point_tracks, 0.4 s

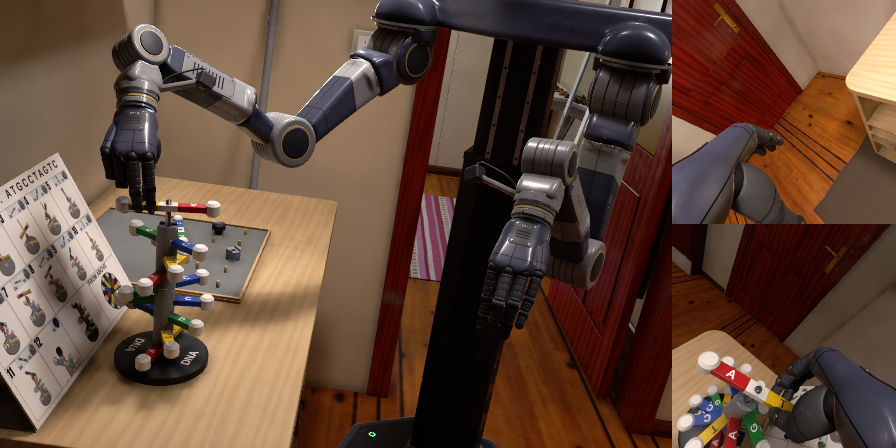R -286 -33 1095, -4 94 34, 9 34 -94, 10, tips 16 33 124, 25 58 126, 7 59 125, -10 43 56, -22 42 51. L 232 126 1067, -12 93 35, 41 -28 87, 96, tips 15 12 123, 21 -106 124, 4 -106 125, -13 -107 122, -28 -104 102. Base. Camera 1417, 12 -93 -35
0: (140.4, 121.7, 1.054)
1: (145.7, 197.7, 1.109)
2: (142.6, 204.1, 1.081)
3: (0.016, 0.033, 0.124)
4: (0.025, 0.058, 0.126)
5: (0.007, 0.059, 0.125)
6: (-0.010, 0.043, 0.056)
7: (-0.022, 0.042, 0.051)
10: (511.2, 233.8, 1.025)
11: (502.7, 295.2, 1.117)
12: (485.0, 325.5, 1.017)
13: (0.015, 0.012, 0.123)
14: (0.021, -0.106, 0.124)
15: (0.004, -0.106, 0.125)
16: (-0.013, -0.107, 0.122)
17: (-0.028, -0.104, 0.102)
base: (0.000, 0.000, 0.000)

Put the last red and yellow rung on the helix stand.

0: (140.1, 139.0, 1.062)
1: (144.9, 214.7, 1.112)
2: (142.8, 219.1, 1.094)
3: (0.019, 0.058, 0.114)
4: (0.021, 0.044, 0.120)
5: (0.006, 0.047, 0.119)
6: (-0.010, 0.042, 0.056)
7: (-0.021, 0.041, 0.051)
10: (511.2, 234.0, 1.024)
11: (502.6, 295.4, 1.117)
12: (484.9, 325.8, 1.017)
